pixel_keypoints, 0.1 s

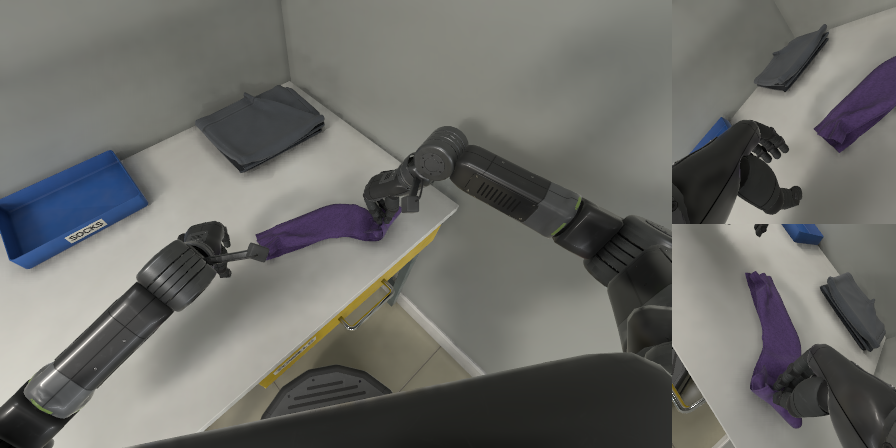R 107 -14 701, 16 61 78, -88 -26 39, 0, tips 15 40 125, 22 53 126, 4 50 127, -13 47 121, -28 49 109. L -222 67 625, -3 48 88, 26 85 -46, 48, tips 15 -15 125, 21 -79 125, 4 -78 125, -13 -79 121, -27 -81 109. Base. Head -10 56. Camera 1432, 0 -55 -83

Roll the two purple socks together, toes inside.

R528428516546488500538487503t502524489i498485494m501491495r500500500l500500500 L368507500391572500387526500t500500500i500500499m500501500r500500500l500500500 B500500500
